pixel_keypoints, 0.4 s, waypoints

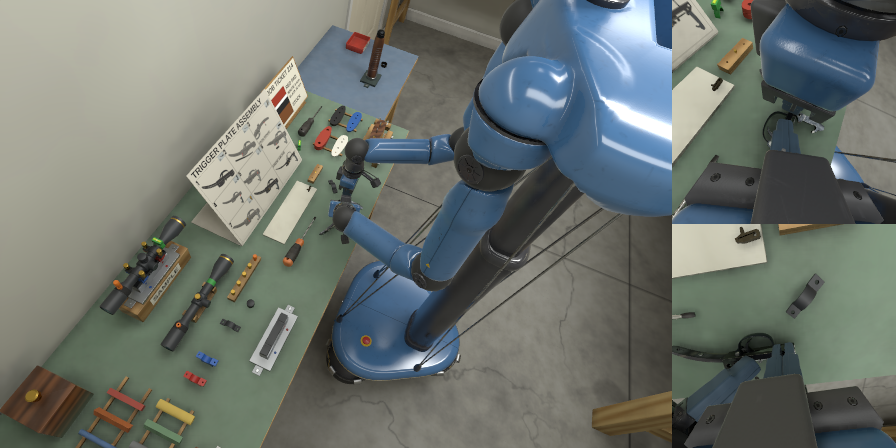R 38 -103 1402, -11 54 84, 35 -77 54, 5. L 25 -66 1368, -1 -23 97, 99 15 5, 0. Base. Camera 1150, 12 -54 -84

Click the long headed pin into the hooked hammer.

R515422500509457502510453498 L507481506510472506501470506 B500500500
